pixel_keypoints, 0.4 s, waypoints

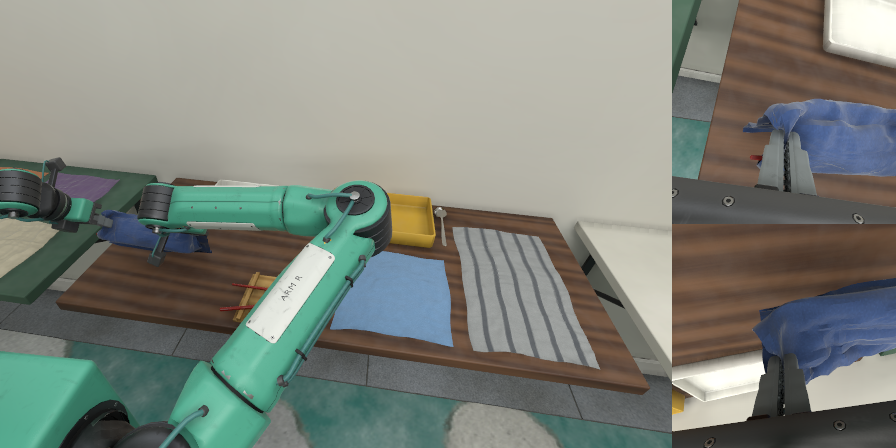R -344 16 846, -11 23 97, -99 -11 -9, 3. L -566 -3 855, 17 26 95, 98 5 -19, 3. Base. Camera 698, 4 -78 -62

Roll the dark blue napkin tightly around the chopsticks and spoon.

R338485475361509477348507476 L218469476270496477259495478
